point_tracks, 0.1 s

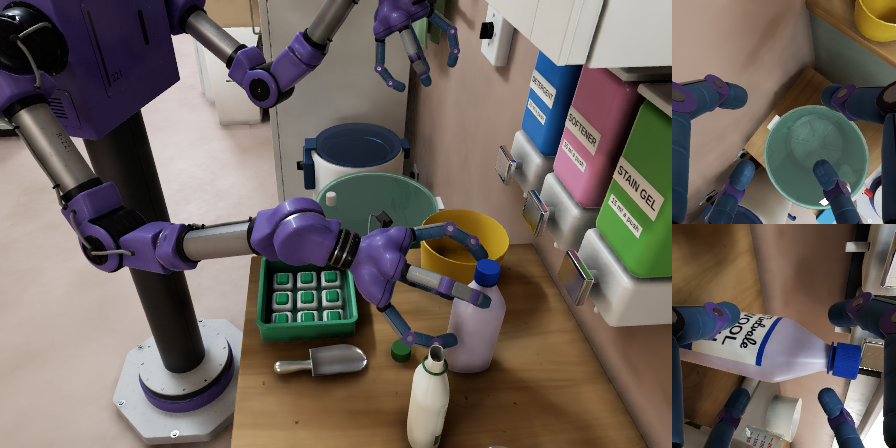R 194 111 777, 93 37 6, 10 -7 -99, 116, tips 0 -68 179, 68 0 179, 0 68 179, -68 0 179. L 197 -337 1118, 47 80 37, -13 48 -87, 100, tips 0 60 179, 59 0 179, 0 -59 179, -59 0 179. Camera 1622, -1 -79 -62
0: (389.1, 266.2, 0.769)
1: (446.6, 291.7, 0.844)
2: (477.3, 298.2, 0.709)
3: (0.000, -0.068, 0.179)
4: (0.068, 0.000, 0.179)
5: (0.000, 0.068, 0.179)
6: (-0.068, 0.000, 0.179)
10: (401.1, 19.8, 1.073)
11: (424.3, 77.4, 1.066)
12: (423.1, 65.6, 1.170)
13: (0.000, 0.060, 0.179)
14: (0.059, 0.000, 0.179)
15: (0.000, -0.059, 0.179)
16: (-0.059, 0.000, 0.179)

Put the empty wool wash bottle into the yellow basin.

0: (401.0, 269.8, 0.768)
1: (458.5, 295.4, 0.839)
2: (488.9, 301.9, 0.712)
3: (0.000, -0.063, 0.179)
4: (0.063, 0.000, 0.179)
5: (0.000, 0.063, 0.179)
6: (-0.063, 0.000, 0.179)
10: (401.1, 19.7, 1.074)
11: (424.3, 77.3, 1.066)
12: (423.1, 65.6, 1.170)
14: (0.060, 0.000, 0.179)
15: (0.000, -0.060, 0.179)
16: (-0.060, 0.000, 0.179)
